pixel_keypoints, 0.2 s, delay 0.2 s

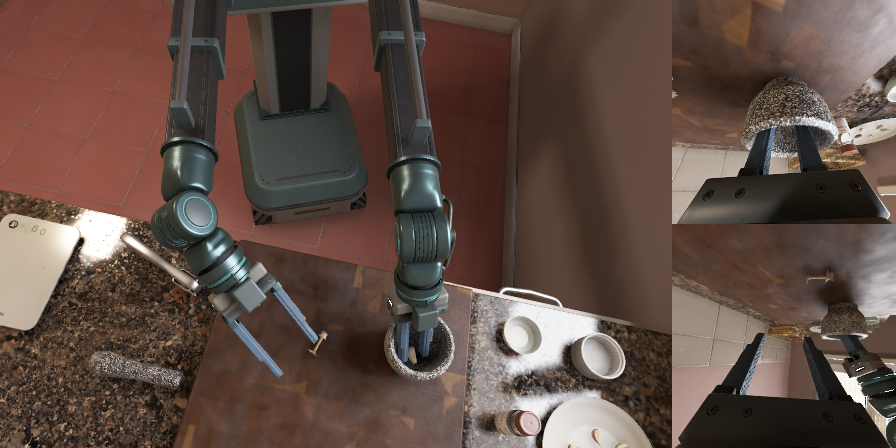R -63 183 615, 56 79 27, 71 -62 33, 57. L 128 209 702, 6 81 59, 97 -18 15, 25. Camera 796, 6 -41 -91

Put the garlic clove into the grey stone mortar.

R405595499436717500475660500 L577594499591678482563688480
